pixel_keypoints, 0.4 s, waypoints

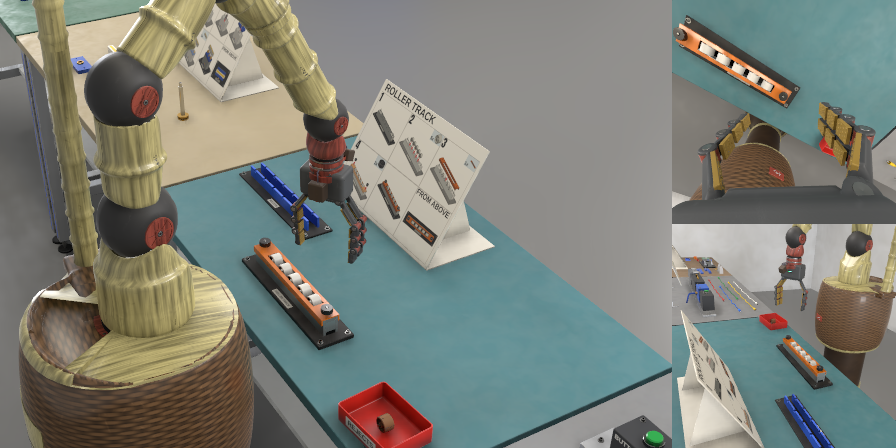R -17 43 2050, 0 84 54, 90 24 -37, 108. Camera 1372, 0 -84 -55

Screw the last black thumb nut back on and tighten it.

R491452500457516502526544498
